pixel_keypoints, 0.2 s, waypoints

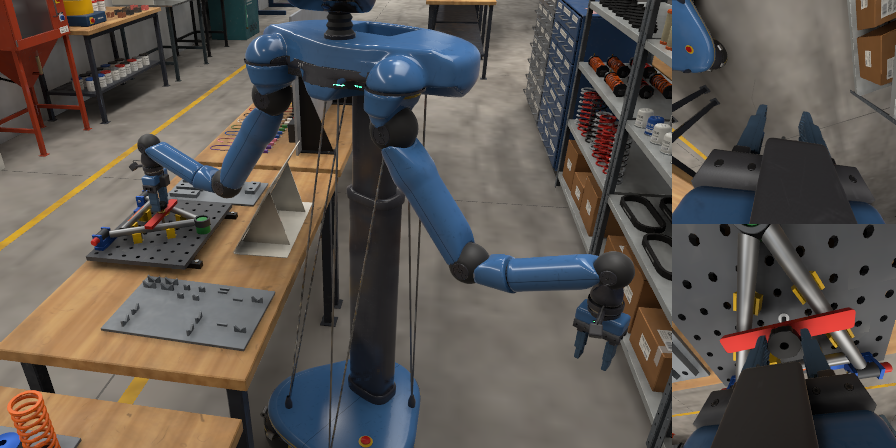R -622 -69 2013, 2 88 48, -23 47 -85, 47. L 557 288 1235, 3 88 47, 73 31 -62, 47. Base. Camera 1028, -2 -88 -48

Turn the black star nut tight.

R319422499330461502318477496 L764630500 B500500500
